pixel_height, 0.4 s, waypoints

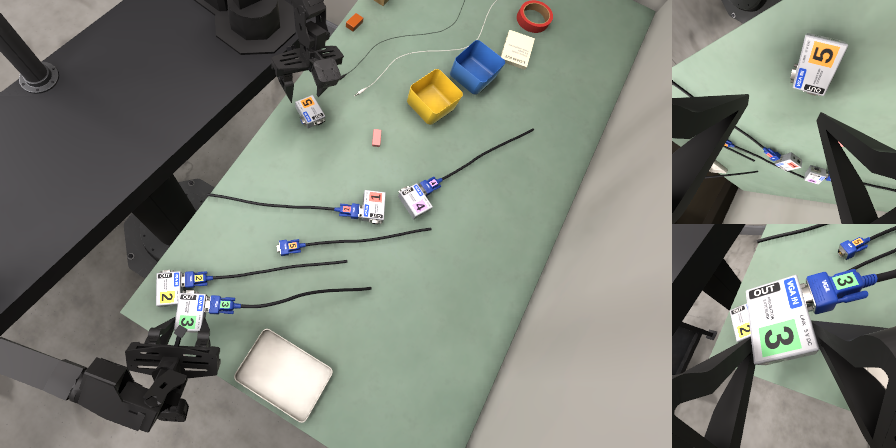R -215 874 103, 4 72 69, 100 -1 -5, 49. L -11 879 616, -4 96 -29, 91 16 38, 66. Camera 992, 6 94 33, 100 -7 0

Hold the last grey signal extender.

R198327034503502502490 L306092081507491488500
